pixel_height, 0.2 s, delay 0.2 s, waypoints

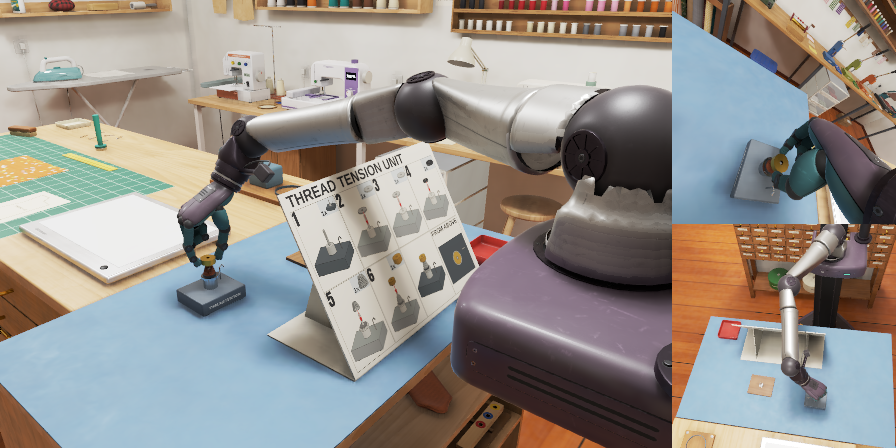R -241 453 911, 0 100 0, -83 0 -55, 16, tips 13 24 123, 15 65 125, 6 45 63, -11 43 56, -22 42 51. Base. Camera 546, 0 39 92, 100 1 0

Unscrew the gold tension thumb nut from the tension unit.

R206256093500573499506t502497501i500508500m500499509r500498508l500499506 B500500500
